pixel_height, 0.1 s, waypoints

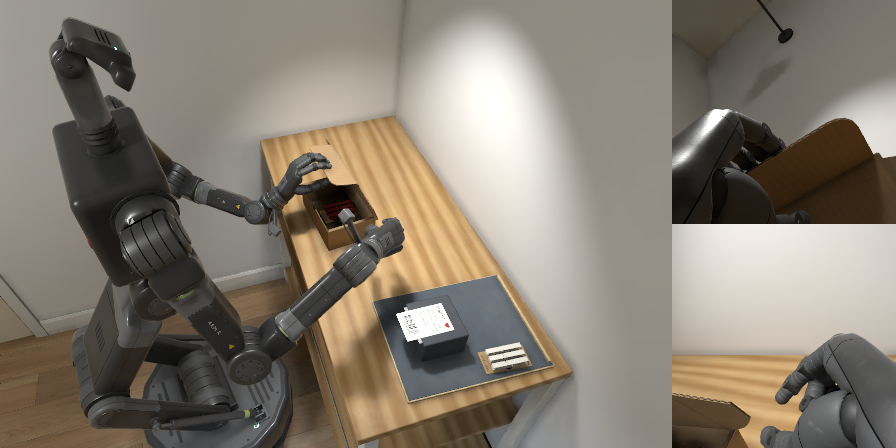R 95 861 831, -14 57 81, 94 -18 29, 12, tips 15 28 125, 15 65 126, 6 44 74, -10 40 66, -22 39 59. L -38 848 1011, 96 0 29, 0 100 0, 42, tips 15 -20 125, 21 -77 126, 4 -79 124, -12 -79 121, -26 -81 108. Base. Camera 1048, -1 72 70, 100 1 0

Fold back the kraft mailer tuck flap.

R378224186499500500499t500500500i500500500m500500499r500500500l500500499 L325175194498500504501t500501500i500503499m501496500r500502501l499502500 B500499500
